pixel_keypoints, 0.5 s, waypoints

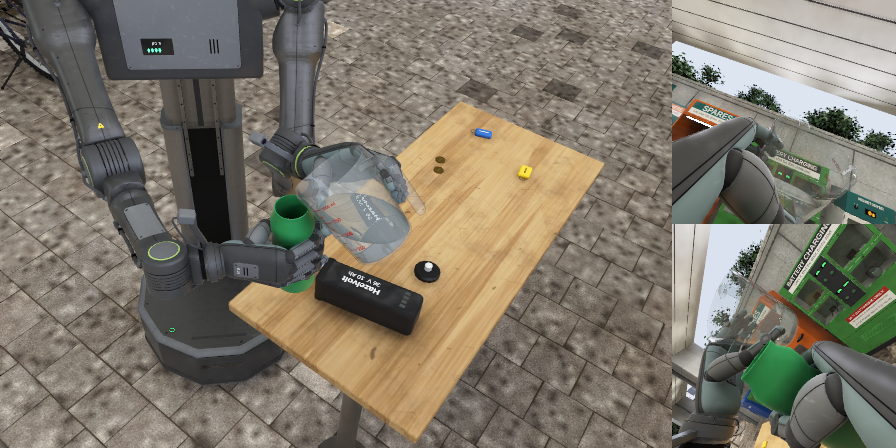R -48 -3 986, 60 -54 59, 79 47 -39, 19, tips 19 35 145, 25 75 147, 5 67 147, -14 74 143, -33 103 129. L 31 -26 861, 21 77 -60, -79 50 36, 107, tips 15 5 147, 24 -121 148, 4 -118 149, -15 -114 145, -34 -116 126. Camera 1042, 6 -70 -71

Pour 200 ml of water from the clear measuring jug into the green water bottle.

R425555500466491497477500503t502536487i499488497m500492497r500494499l500500500 L503400511496508502548441504t503449498i499529504m500516500r501507501l500500500
